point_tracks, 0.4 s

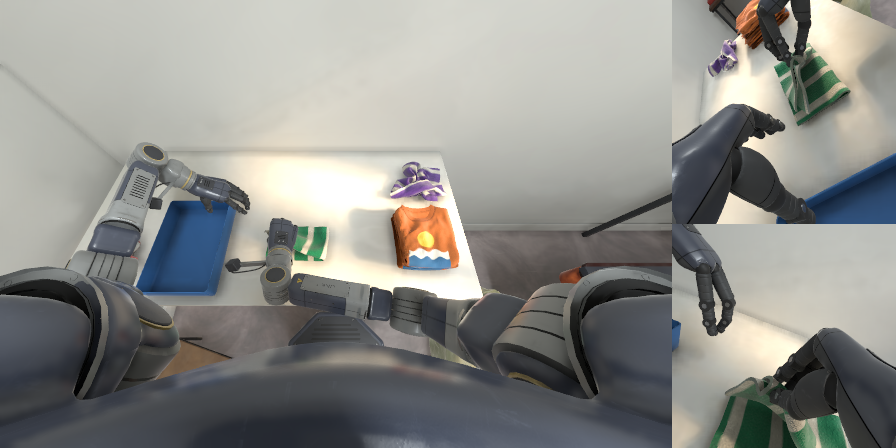R -185 22 698, -27 1 96, 13 -99 4, 1, tips 14 35 125, 21 52 126, 1 51 126, -12 48 122, -28 49 109. L -352 -46 730, 0 47 88, -100 0 0, 96, tips 15 12 123, 21 -101 126, 4 -106 125, -12 -107 121, -28 -104 102. Base. Head 0 62. Camera 746, 0 -47 -88
0: (276.1, 231.2, 0.583)
1: (275.1, 233.5, 0.698)
2: (276.1, 226.8, 0.699)
3: (0.014, 0.035, 0.125)
4: (0.021, 0.052, 0.126)
5: (0.001, 0.051, 0.126)
6: (-0.012, 0.048, 0.122)
7: (-0.028, 0.049, 0.109)
10: (208.6, 186.4, 0.624)
11: (209.0, 209.0, 0.729)
12: (244.7, 209.0, 0.730)
13: (0.015, 0.012, 0.123)
14: (0.021, -0.101, 0.126)
15: (0.004, -0.106, 0.125)
16: (-0.012, -0.107, 0.121)
17: (-0.028, -0.104, 0.102)
base: (0.000, 0.000, 0.000)
head: (-0.001, 1.081)

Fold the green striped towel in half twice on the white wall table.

0: (290.3, 235.3, 0.566)
1: (280.0, 233.8, 0.674)
2: (281.5, 227.4, 0.675)
3: (0.020, 0.076, 0.104)
4: (0.019, 0.029, 0.115)
5: (0.005, 0.040, 0.119)
6: (-0.012, 0.047, 0.122)
10: (208.5, 186.4, 0.624)
11: (208.9, 209.0, 0.729)
12: (244.6, 209.0, 0.730)
14: (0.021, -0.105, 0.124)
15: (0.004, -0.106, 0.126)
